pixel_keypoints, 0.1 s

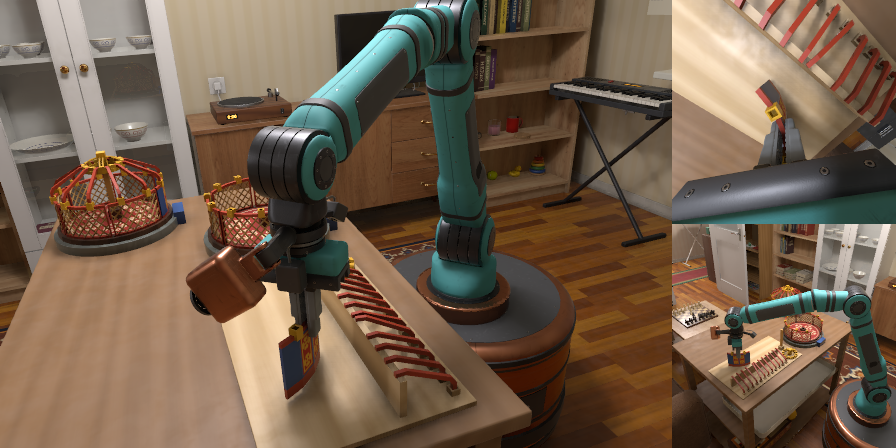R -37 135 676, 6 91 41, 94 8 -32, 7. Base. Camera 489, -6 -91 -40

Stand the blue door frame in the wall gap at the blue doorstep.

R461463497461587495475590499 B500500500
